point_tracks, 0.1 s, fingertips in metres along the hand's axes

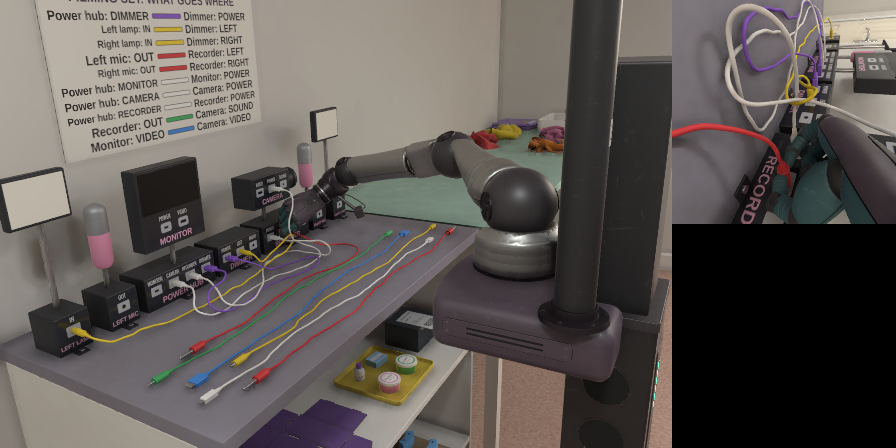R -136 26 1551, -59 58 56, -50 29 -82, 3, tips 20 34 107, 19 58 107, 6 45 63, -10 43 56, -22 42 51. Base. Camera 519, -5 -95 -30
0: (309.5, 206.0, 1.483)
1: (286.4, 231.6, 1.560)
2: (281.5, 234.2, 1.541)
3 thumb: (0.020, 0.034, 0.107)
4 index: (0.019, 0.058, 0.107)
5 middle: (0.006, 0.045, 0.063)
6 ring: (-0.010, 0.043, 0.056)
7 little: (-0.022, 0.042, 0.051)
base: (0.000, 0.000, 0.000)

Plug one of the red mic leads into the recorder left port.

0: (305.9, 205.2, 1.488)
1: (282.7, 230.7, 1.564)
2: (278.4, 233.0, 1.548)
3 thumb: (0.020, 0.060, 0.089)
4 index: (0.024, 0.034, 0.089)
5 middle: (0.006, 0.044, 0.063)
6 ring: (-0.010, 0.042, 0.056)
7 little: (-0.021, 0.042, 0.051)
